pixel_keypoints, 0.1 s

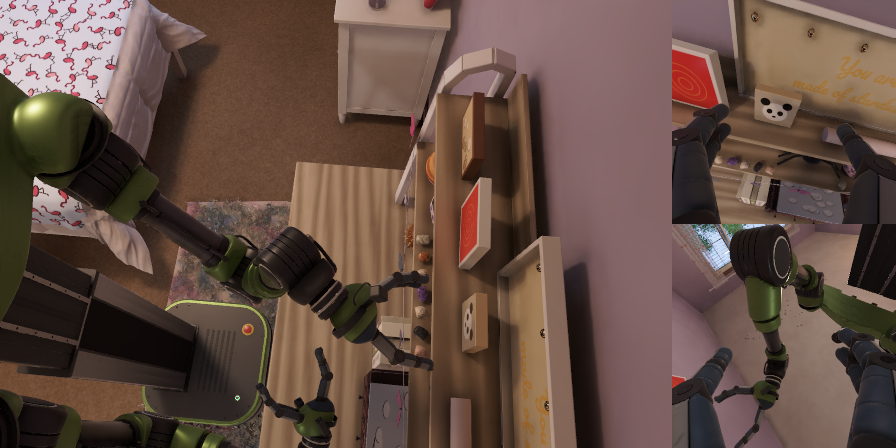R -88 299 977, -38 -88 -27, -82 46 -35, 116, tips 0 -67 145, 12 66 147, -12 66 147. L 135 154 776, 92 17 36, 1 89 -46, 118, tips 0 68 145, 12 -67 147, -12 -67 146. Camera 1539, 0 -35 -94

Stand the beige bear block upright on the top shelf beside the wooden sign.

R479789500484691501425751499t500500500i500500500m500500500 L503639472582716463568584478t500499500i500500500m500500500
